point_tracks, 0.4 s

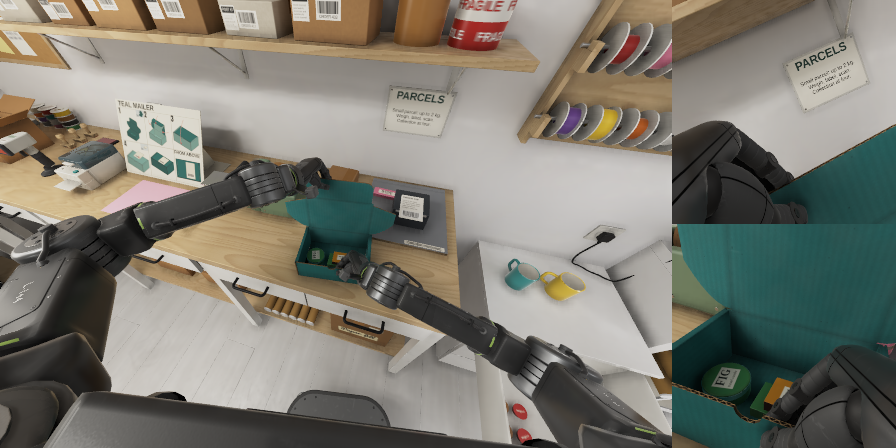R 10 128 626, -57 46 68, 17 -74 65, 0, tips 13 32 105, 18 45 106, 3 45 106, -11 46 102, -24 45 91. L -24 -102 571, 45 33 83, -19 94 -27, 0, tips 13 -33 105, 18 -46 106, 4 -45 104, -11 -41 103, -24 -42 92. Base. Head 6 49. Camera 1483, 0 -66 -75
0: (367.1, 252.9, 0.544)
1: (338.0, 272.1, 0.619)
2: (339.1, 265.8, 0.632)
3: (0.013, 0.032, 0.105)
4: (0.018, 0.045, 0.106)
5: (0.003, 0.045, 0.106)
6: (-0.011, 0.046, 0.102)
7: (-0.024, 0.045, 0.091)
10: (298.1, 155.7, 0.471)
11: (324.8, 186.4, 0.568)
12: (326.4, 179.4, 0.573)
13: (0.013, -0.033, 0.105)
14: (0.018, -0.046, 0.106)
15: (0.004, -0.045, 0.104)
16: (-0.011, -0.041, 0.103)
17: (-0.024, -0.042, 0.092)
base: (0.000, 0.000, 0.000)
head: (0.098, 0.851)

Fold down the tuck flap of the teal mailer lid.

0: (367.0, 253.2, 0.544)
1: (337.9, 272.3, 0.619)
2: (339.0, 266.1, 0.632)
3: (0.015, 0.054, 0.096)
4: (0.017, 0.035, 0.101)
5: (0.004, 0.041, 0.103)
6: (-0.010, 0.042, 0.101)
7: (-0.023, 0.044, 0.091)
10: (295.6, 164.8, 0.464)
11: (324.2, 189.5, 0.565)
12: (325.7, 182.0, 0.568)
13: (0.015, -0.055, 0.095)
14: (0.017, -0.033, 0.101)
15: (0.004, -0.041, 0.103)
16: (-0.010, -0.037, 0.101)
17: (-0.022, -0.040, 0.091)
